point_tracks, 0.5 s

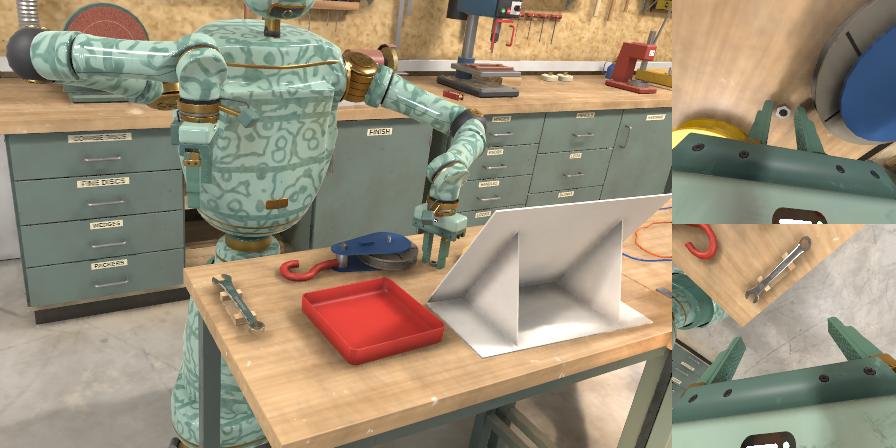R -231 -62 1047, -8 92 40, 3 40 -92, 110. L 222 83 1392, -7 92 39, -73 -32 60, 29. Base. Camera 622, 8 -91 -40
0: (198.8, 118.0, 0.999)
1: (206.0, 174.6, 1.107)
2: (192.7, 200.9, 0.987)
10: (440.2, 210.6, 1.345)
11: (423.9, 255.6, 1.407)
12: (441.8, 263.2, 1.377)
base: (0.000, 0.000, 0.000)

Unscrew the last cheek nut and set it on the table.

0: (198.8, 117.9, 1.000)
1: (206.0, 174.5, 1.107)
2: (192.7, 200.8, 0.987)
10: (438.7, 190.1, 1.324)
11: (425.0, 235.9, 1.391)
12: (437.2, 244.9, 1.351)
